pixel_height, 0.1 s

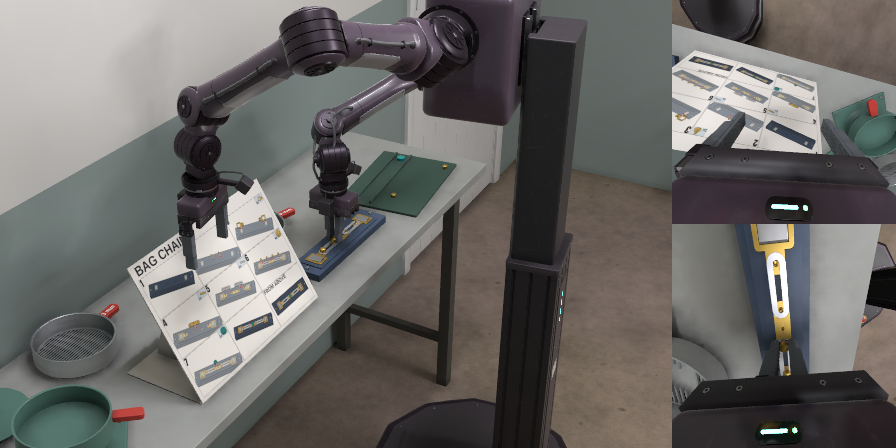R -24 1216 2053, 0 100 0, 86 0 -51, 13. L -259 971 1607, 0 100 0, -38 0 -93, 110. Base. Camera 1259, -1 50 87, 100 2 0

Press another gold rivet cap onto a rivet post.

R334235043500500500487 L207246288500500500500 B500500500
